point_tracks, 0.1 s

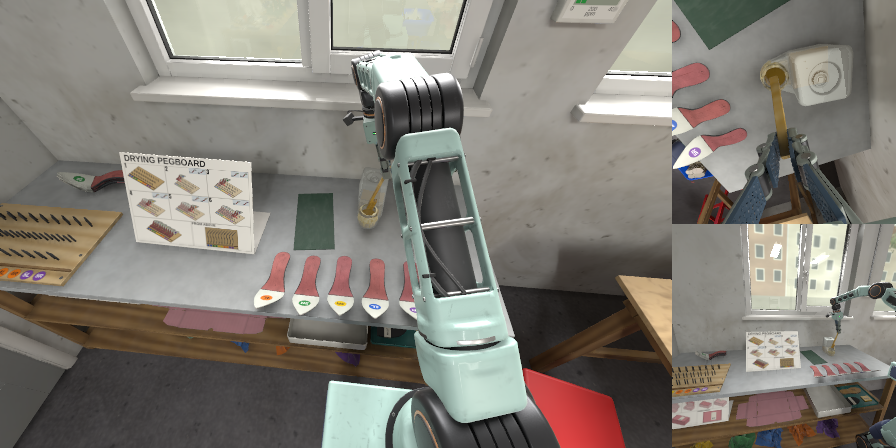R 150 -159 813, 27 66 70, 18 -75 64, 13. Base. Head 6 49. Camera 758, 0 -66 -75
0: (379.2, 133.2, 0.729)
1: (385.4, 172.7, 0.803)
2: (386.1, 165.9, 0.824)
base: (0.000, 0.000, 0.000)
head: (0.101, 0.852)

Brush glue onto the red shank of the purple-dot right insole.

0: (378.6, 132.0, 0.728)
1: (385.2, 171.4, 0.801)
2: (385.9, 165.3, 0.820)
head: (0.098, 0.850)
